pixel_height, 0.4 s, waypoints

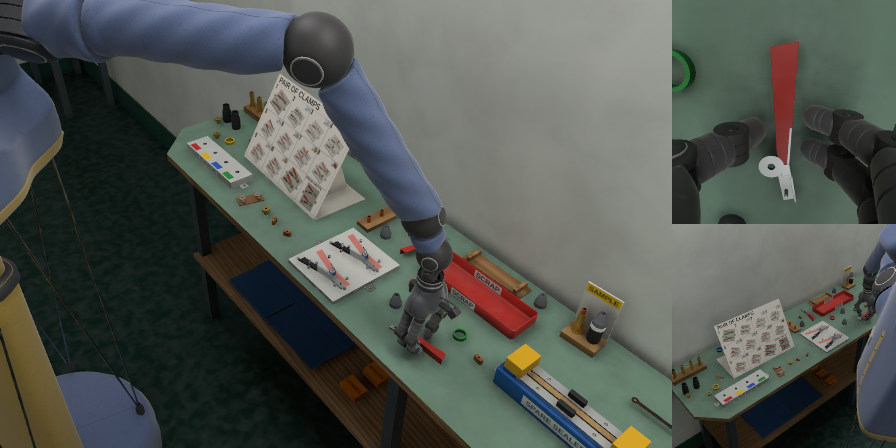R 228 1137 991, 0 100 0, -75 0 -67, 30, tips 0 -27 177, 15 25 178, -15 26 178. Base. Camera 1163, 2 63 78, 100 -2 0

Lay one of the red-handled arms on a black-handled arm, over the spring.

R420337026500500500489t500505500i500495500m500495500 B500500500
